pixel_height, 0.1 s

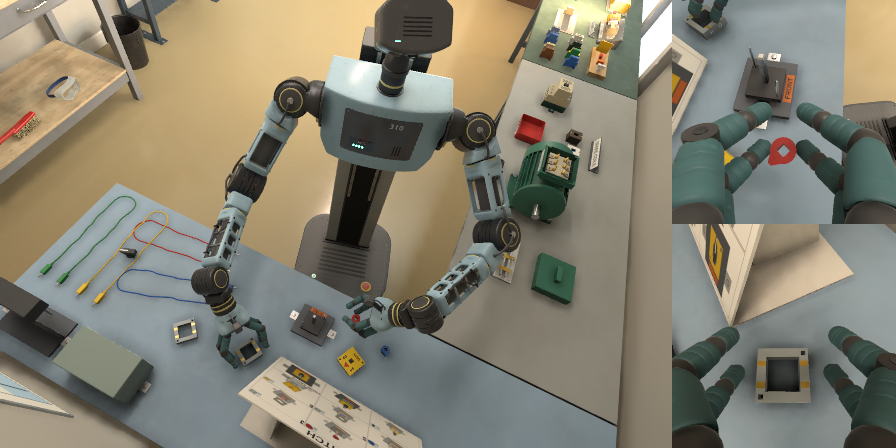R -124 1064 252, 41 70 -58, -81 0 -58, 72, tips 19 -44 131, 19 44 131, -19 44 131, -19 -44 131. L 148 1016 339, -67 71 20, 29 0 96, 19, tips 19 18 131, 19 -18 131, -19 -19 131, -19 18 131. Base. Camera 1119, 9 85 52, 99 -10 0

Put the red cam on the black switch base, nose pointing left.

R247349055500500500499t500500499i500500500m500500500r500500500 L340312124500475501499t500500500i500500500m500501499r500499500 B500500500
